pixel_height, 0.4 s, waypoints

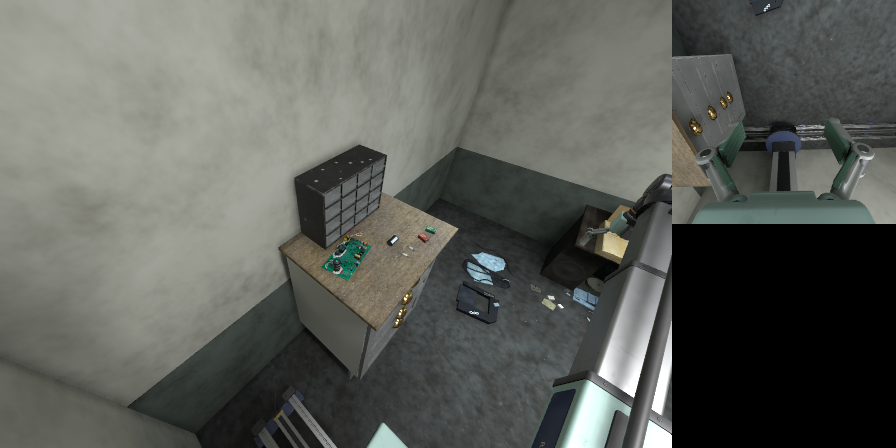R 823 577 494, 0 100 0, 73 0 -68, 96. Camera 809, 0 68 73, 100 0 0

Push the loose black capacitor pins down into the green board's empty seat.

R547243221486454482454
